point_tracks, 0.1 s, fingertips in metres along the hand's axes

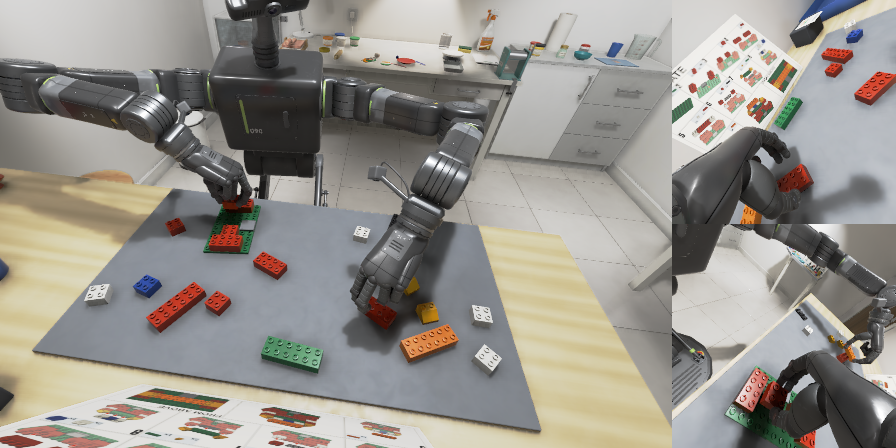R -240 -57 711, -5 73 68, 100 3 5, 27, tips 15 25 124, 23 67 125, 6 67 125, -11 43 56, -22 42 51. L 67 120 555, -6 73 68, 66 -48 58, 44, tips 15 -17 124, 24 -76 125, 7 -76 125, -10 -40 66, -22 -39 60. Base. Camera 525, 5 -74 -68
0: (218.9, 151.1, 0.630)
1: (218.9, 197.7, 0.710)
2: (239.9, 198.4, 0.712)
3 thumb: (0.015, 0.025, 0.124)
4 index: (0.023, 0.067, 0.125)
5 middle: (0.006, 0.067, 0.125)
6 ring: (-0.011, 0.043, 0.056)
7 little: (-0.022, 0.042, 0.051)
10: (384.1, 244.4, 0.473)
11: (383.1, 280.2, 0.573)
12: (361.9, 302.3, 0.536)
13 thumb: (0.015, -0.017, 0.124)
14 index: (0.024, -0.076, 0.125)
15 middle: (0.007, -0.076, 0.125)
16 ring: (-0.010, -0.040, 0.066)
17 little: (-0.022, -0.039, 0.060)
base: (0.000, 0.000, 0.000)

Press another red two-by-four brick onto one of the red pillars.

0: (221.9, 155.2, 0.630)
1: (225.0, 201.5, 0.711)
2: (239.3, 202.0, 0.712)
3 thumb: (0.016, 0.039, 0.121)
4 index: (0.023, 0.061, 0.124)
5 middle: (0.006, 0.060, 0.123)
10: (392.8, 252.7, 0.473)
11: (390.1, 286.8, 0.574)
12: (370.4, 310.1, 0.536)
16 ring: (-0.010, -0.040, 0.065)
17 little: (-0.021, -0.039, 0.060)
